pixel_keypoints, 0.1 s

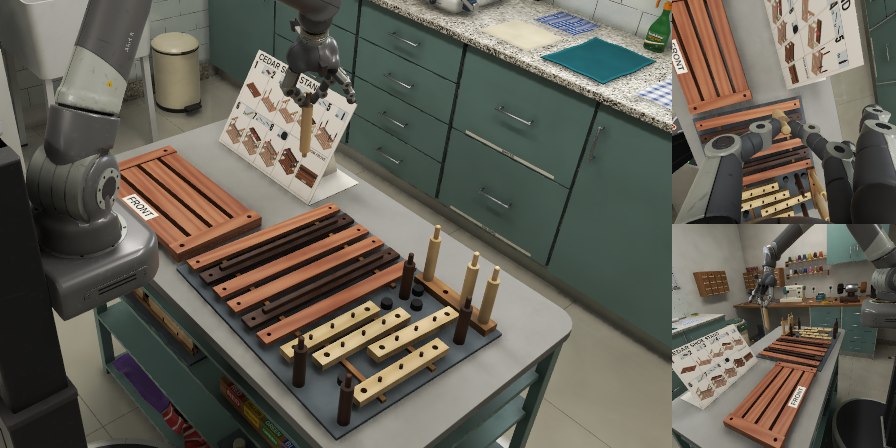R -63 -291 1663, -10 58 81, 91 -27 31, 5, tips 0 -15 175, 30 108 170, 0 13 178, -30 96 176. Base. Camera 1131, 8 -80 -59

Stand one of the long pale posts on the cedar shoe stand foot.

R456241515450301515458299513t500521490i500500500m500467482r500500500 B500500500
